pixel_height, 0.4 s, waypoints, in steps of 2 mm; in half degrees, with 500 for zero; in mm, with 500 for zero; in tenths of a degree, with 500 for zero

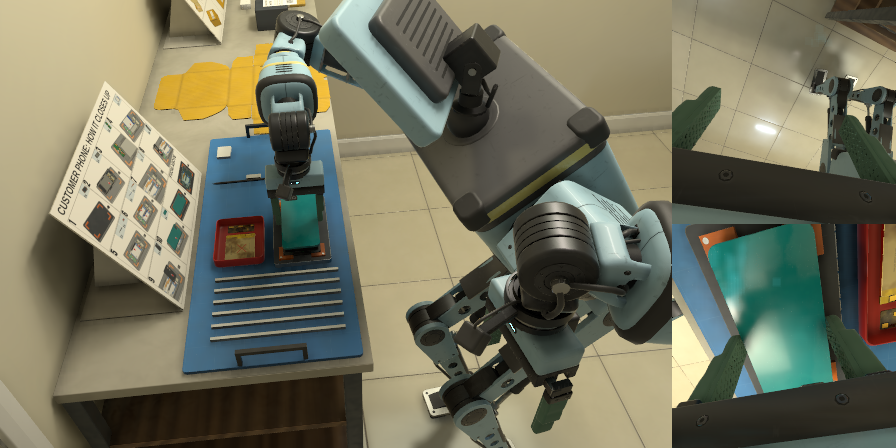R -108 789 884, 0 100 0, -100 0 -9, 74. L 185 596 374, 0 100 0, -27 0 96, 110. Base. Camera 1662, -3 68 74, 100 4 0

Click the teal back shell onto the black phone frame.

R298218432500500500486 B500500500
